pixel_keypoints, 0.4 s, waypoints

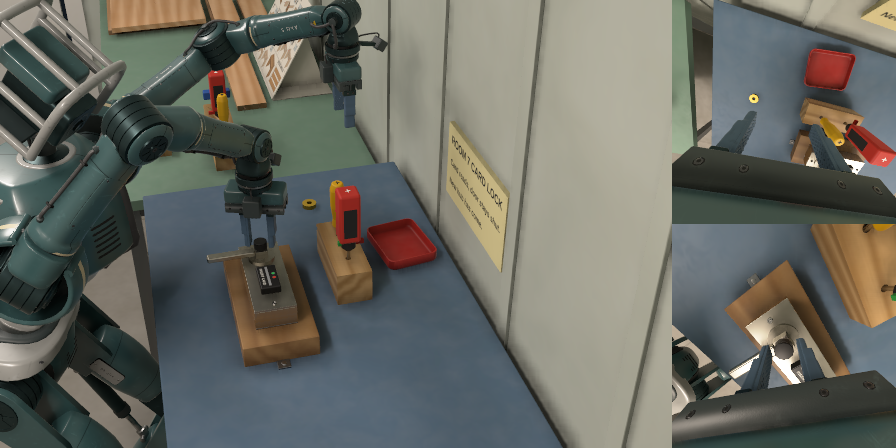R -146 30 1698, 3 83 56, 99 5 -12, 35. L 17 -229 1819, 2 83 55, 26 53 -81, 74. Base. Camera 1932, -2 -83 -55

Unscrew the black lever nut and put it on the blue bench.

R419442500419519501429523499 B500500500
